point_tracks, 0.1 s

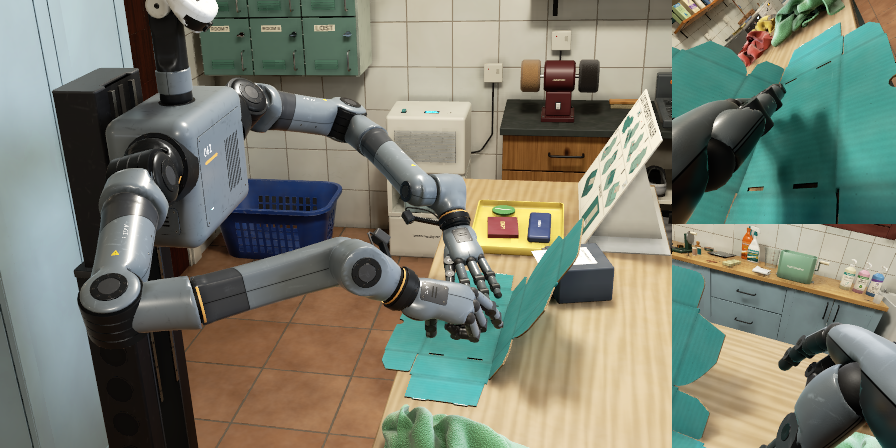R 200 162 1332, 35 64 69, 92 -9 -38, 62, tips 17 -9 123, 28 96 125, 6 44 75, -13 40 67. L 255 142 1739, 11 97 22, -21 -20 96, 27, tips 58 -103 74, 33 -140 100, 6 -153 101, -22 -144 97. Base. Camera 1688, -5 -92 -39
0: (443.8, 282.3, 1.250)
1: (438.6, 329.2, 1.348)
2: (490.5, 326.7, 1.317)
3: (0.017, -0.009, 0.123)
4: (0.028, 0.096, 0.125)
5: (0.006, 0.044, 0.075)
6: (-0.013, 0.040, 0.067)
10: (456.7, 236.0, 1.713)
11: (457.3, 290.3, 1.762)
12: (465.3, 296.6, 1.717)
13: (0.058, -0.103, 0.074)
14: (0.033, -0.140, 0.100)
15: (0.006, -0.153, 0.101)
16: (-0.022, -0.144, 0.097)
base: (0.000, 0.000, 0.000)

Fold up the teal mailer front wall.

0: (432.3, 278.3, 1.309)
1: (433.8, 329.5, 1.396)
2: (474.8, 325.8, 1.370)
3: (0.017, 0.001, 0.123)
4: (0.027, 0.084, 0.117)
6: (-0.013, 0.040, 0.066)
10: (465.6, 226.2, 1.658)
11: (465.0, 280.0, 1.716)
12: (470.6, 288.4, 1.672)
14: (0.033, -0.143, 0.097)
15: (0.006, -0.152, 0.101)
16: (-0.021, -0.144, 0.098)
